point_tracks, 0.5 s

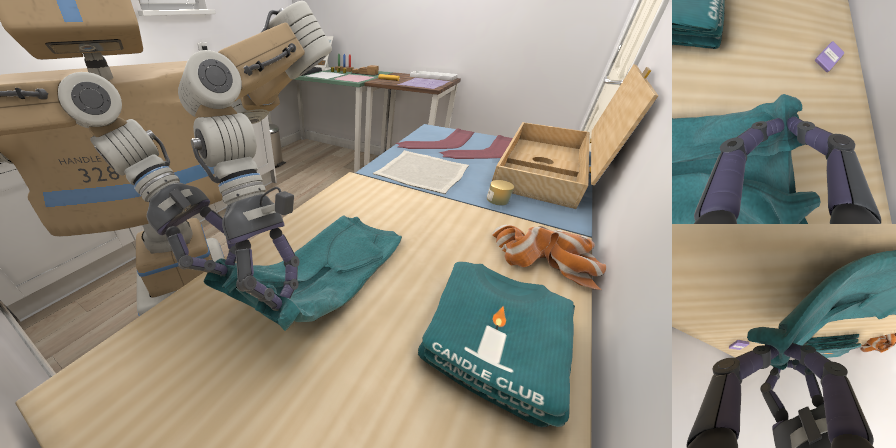R -179 66 504, 61 78 12, 60 -55 58, 0, tips 0 -11 144, 0 6 143. L -79 105 445, 32 95 6, -58 24 -77, 1, tips 0 11 144, 0 -7 143. Base. Camera 468, -1 -82 -57
0: (175.6, 205.3, 0.490)
1: (220.2, 267.2, 0.498)
2: (230.0, 259.5, 0.510)
3: (0.000, -0.011, 0.144)
4: (0.000, 0.006, 0.143)
10: (252.0, 217.2, 0.437)
11: (274.4, 299.6, 0.436)
12: (284.9, 293.3, 0.453)
13: (0.000, 0.011, 0.144)
14: (0.000, -0.007, 0.143)
base: (0.000, 0.000, 0.000)

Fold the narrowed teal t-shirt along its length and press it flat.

0: (171.7, 198.8, 0.482)
1: (217.8, 261.3, 0.491)
2: (227.9, 253.4, 0.502)
3: (0.000, 0.011, 0.132)
4: (0.000, -0.022, 0.125)
10: (253.1, 208.9, 0.435)
11: (272.0, 293.2, 0.428)
12: (282.4, 288.1, 0.444)
13: (0.000, -0.011, 0.132)
14: (0.000, 0.022, 0.125)
